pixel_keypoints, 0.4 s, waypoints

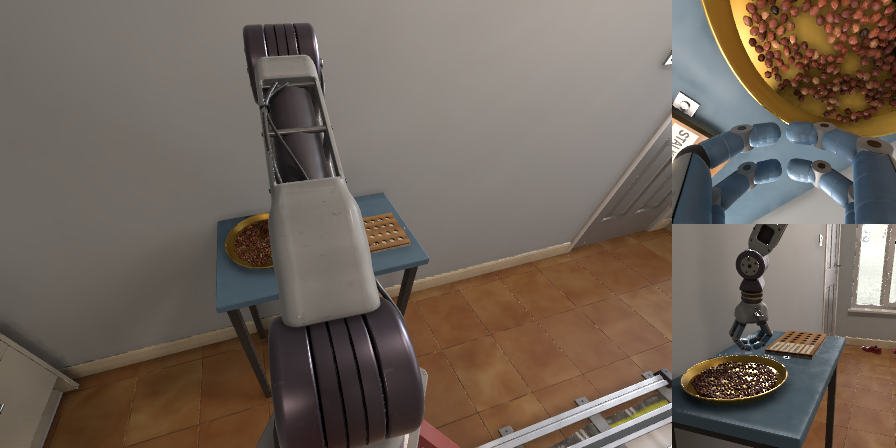R -108 -15 1010, 10 62 78, -87 -33 37, 4, tips 18 -10 130, 18 10 131, -18 10 131, -18 -10 131. Head -69 42. Camera 707, 0 -75 -66

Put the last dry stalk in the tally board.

R413463501425498506421497499t500500500i500500500m500500500r500500500
